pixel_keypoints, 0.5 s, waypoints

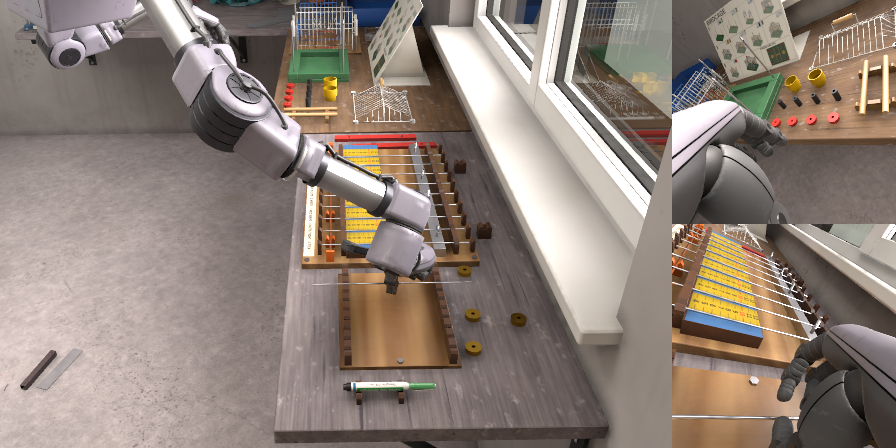R 114 107 1184, -6 70 71, 47 -61 64, 4, tips 15 33 109, 22 61 110, 5 44 74, -11 40 66, -27 37 59. L -366 -501 1837, 1 84 54, -76 35 -54, 96, tips 15 12 123, 26 -105 124, 5 -106 125, -16 -106 122, -40 -102 103. Base. Camera 743, -1 -85 -53

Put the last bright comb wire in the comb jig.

R568523503558593504561583501t500504500i499495500m500500500r500500499l500500500 L369178500356247500391235500t500500500i500500500m500500500 B500500500
